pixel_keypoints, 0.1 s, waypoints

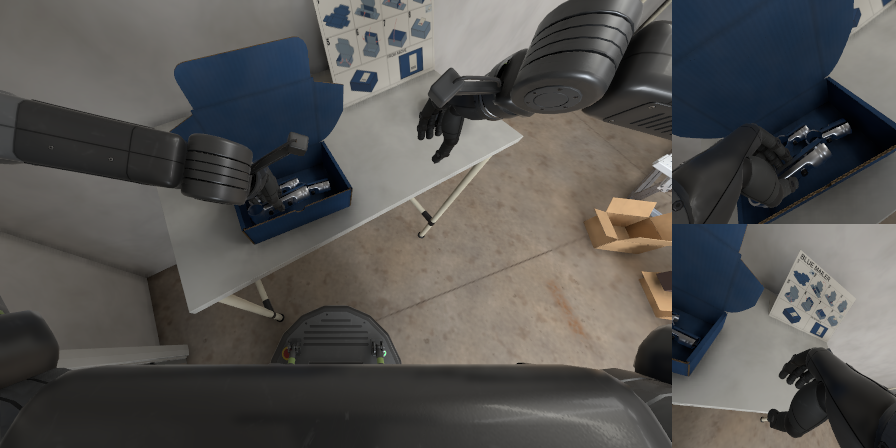R 181 -151 426, 0 46 89, -18 -88 45, 45, tips 15 17 124, 22 77 126, 4 77 126, -13 77 121, -27 79 109. L -128 -52 488, 21 49 85, 40 75 -53, 14, tips 16 -27 125, 23 -57 126, 4 -56 125, -12 -60 121, -27 -55 110. Base. Head 0 55. Camera 484, 0 -45 -89

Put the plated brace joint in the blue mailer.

R625284498600401497586360502t500500500i500500500m500500500r500500500l500501500 L418426590446481581444472565t498467487i497517493m500504498r500503499l501503499 B500500500 E499499
